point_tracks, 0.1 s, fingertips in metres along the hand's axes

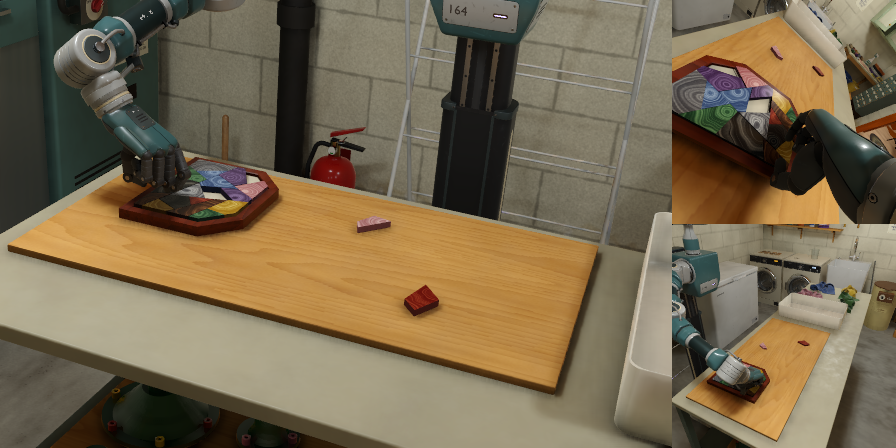R -278 -50 1472, -6 90 43, 92 21 -32, 17, tips 17 25 107, 17 69 108, 6 44 74, -10 40 66, -21 39 60. Base. Camera 656, 7 -90 -43
0: (152.0, 116.1, 1.421)
1: (143.4, 188.0, 1.478)
2: (164.0, 192.9, 1.466)
3 thumb: (0.017, 0.025, 0.107)
4 index: (0.017, 0.069, 0.108)
5 middle: (0.006, 0.044, 0.074)
6 ring: (-0.010, 0.040, 0.066)
7 little: (-0.021, 0.039, 0.060)
base: (0.000, 0.000, 0.000)

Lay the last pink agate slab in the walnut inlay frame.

0: (180.5, 115.7, 1.419)
1: (169.3, 189.2, 1.471)
2: (193.7, 191.1, 1.469)
3 thumb: (0.017, 0.024, 0.107)
4 index: (0.017, 0.070, 0.108)
